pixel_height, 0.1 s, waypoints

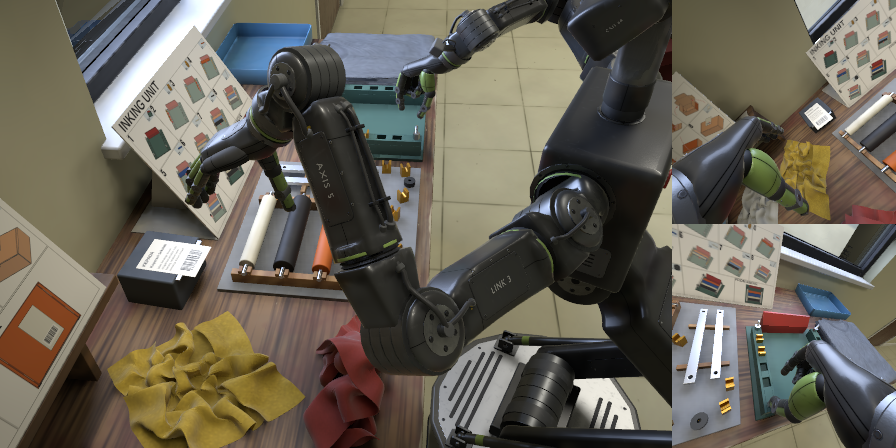R 132 700 1133, -17 97 -18, -72 0 69, 22, tips 15 21 124, 15 72 125, 7 43 74, -10 40 66, -21 39 60. L -143 499 607, -1 100 0, 96 1 -29, 96, tips 15 12 123, 21 -106 124, 4 -106 125, -13 -107 122, -28 -104 102. Base. Camera 829, -3 67 74, 100 5 0

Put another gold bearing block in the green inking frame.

R409127129499500500499t500500500i501501500m500500499r500500500l500500500 L245196329501501500500 B500500500
